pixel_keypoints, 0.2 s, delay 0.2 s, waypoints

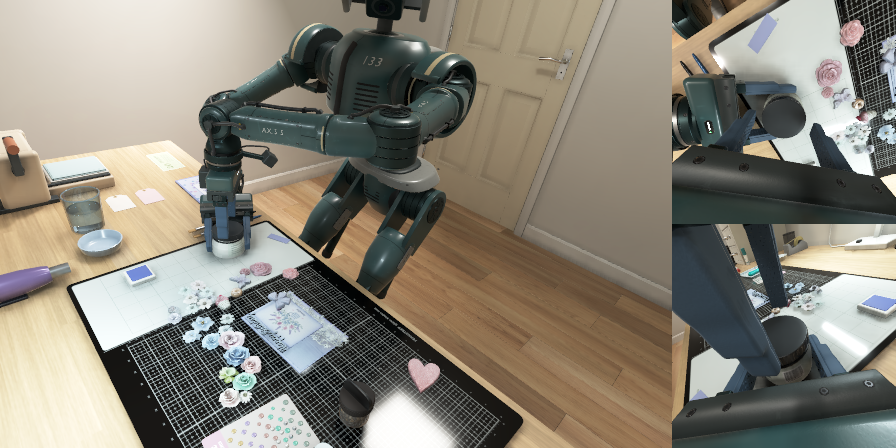R -224 41 843, 19 79 -59, -97 5 -24, 65. L -220 -6 818, -9 86 51, 6 51 -86, 76. Camera 1269, 10 -85 -52

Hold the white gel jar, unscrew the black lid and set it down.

R391463501411526499373529501 L388424510387523510395487509
